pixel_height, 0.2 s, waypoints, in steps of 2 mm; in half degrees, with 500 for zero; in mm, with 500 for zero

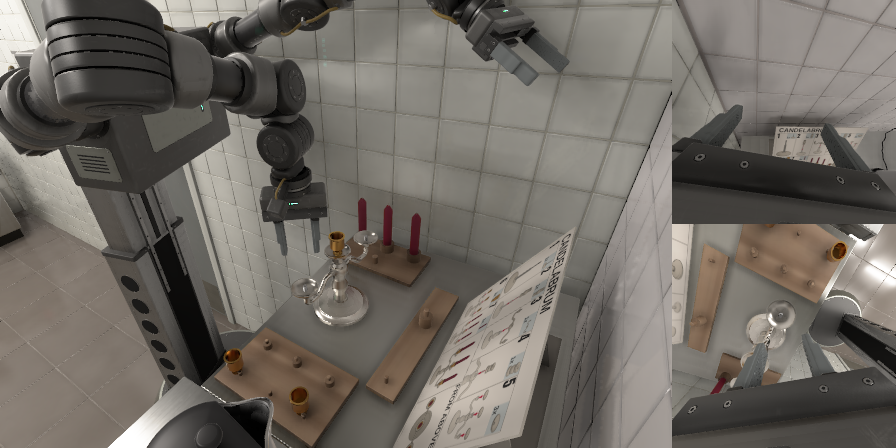R -90 420 575, 0 100 0, -100 0 -6, 49. L 316 136 625, 58 53 -62, -72 -2 -70, 110. Camera 1507, -3 54 84, 100 5 0

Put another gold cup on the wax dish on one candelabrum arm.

R278266533500466500503 L543067686
